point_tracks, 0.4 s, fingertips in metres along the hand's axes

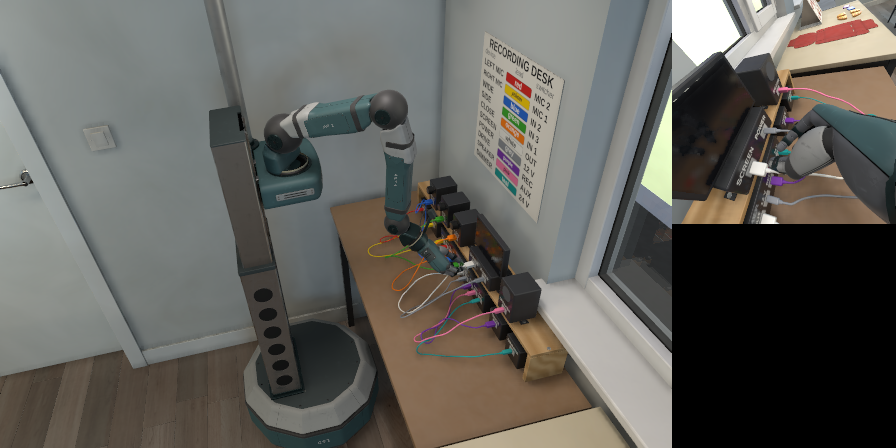R 374 123 1530, 80 21 57, 18 81 -56, 4, tips 15 33 124, 16 60 125, 7 44 74. Base. Camera 1219, -9 -79 -60
0: (430.6, 256.4, 1.462)
1: (456.5, 260.0, 1.537)
2: (459.0, 266.8, 1.523)
3 thumb: (0.015, 0.033, 0.124)
4 index: (0.016, 0.060, 0.125)
5 middle: (0.007, 0.044, 0.074)
base: (0.000, 0.000, 0.000)

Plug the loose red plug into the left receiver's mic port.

0: (412.1, 257.1, 1.441)
1: (440.3, 259.4, 1.515)
2: (443.5, 272.3, 1.490)
3 thumb: (0.015, 0.020, 0.124)
4 index: (0.016, 0.074, 0.125)
5 middle: (0.006, 0.044, 0.073)
